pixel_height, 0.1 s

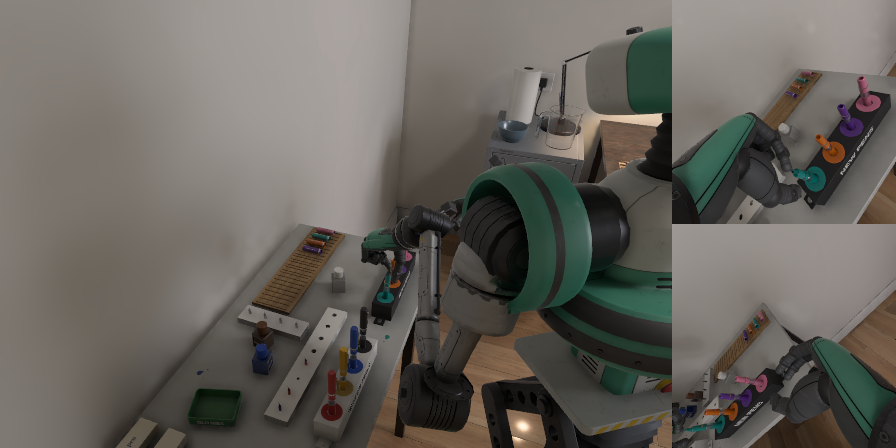R 284 735 1152, -71 30 -64, -51 39 76, 27, tips 15 26 124, 24 68 125, 6 67 125, -10 40 66, -22 39 60. L 106 716 941, -5 100 7, 70 9 -71, 16, tips 11 -7 124, 20 -33 106, 7 -44 75, -10 -40 66, -21 -39 59. Base. Camera 840, 0 54 84, 100 0 0

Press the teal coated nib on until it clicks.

R443224105500500500501t500499500i500500500r500500500l500500500 L381271113500500501502t500500500i500495507m500500500l500500500 B500500500
